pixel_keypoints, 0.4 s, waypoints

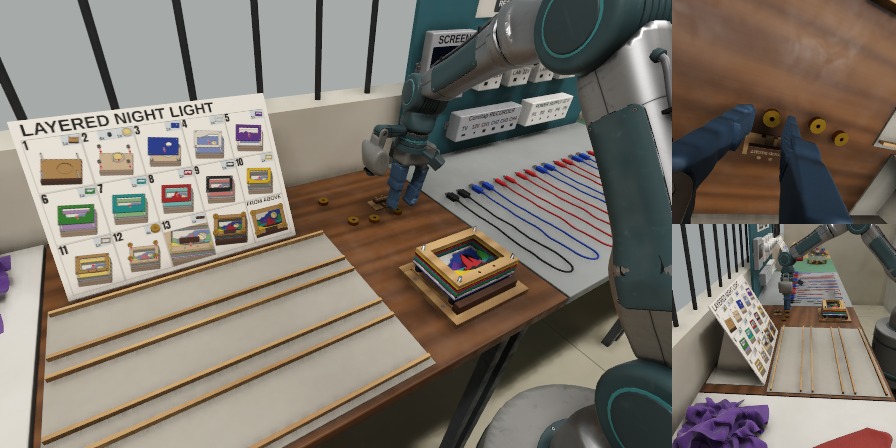R 137 -51 879, -17 84 51, -86 13 -50, 37. Base. Camera 503, 5 -81 -59

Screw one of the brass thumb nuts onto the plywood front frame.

R569410517565476516546481517 B500500500
